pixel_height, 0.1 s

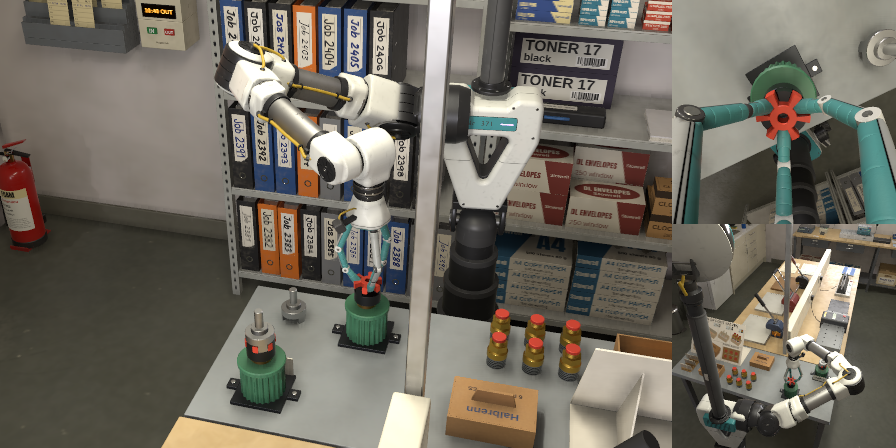R 61 935 1272, 1 100 1, -28 -1 96, 24, tips 0 -18 199, 15 9 199, -17 10 199. Base. Camera 1077, 0 53 85, 100 0 0

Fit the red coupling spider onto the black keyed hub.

R366283135500500500485t500515496i479487492m522487491 B500500500
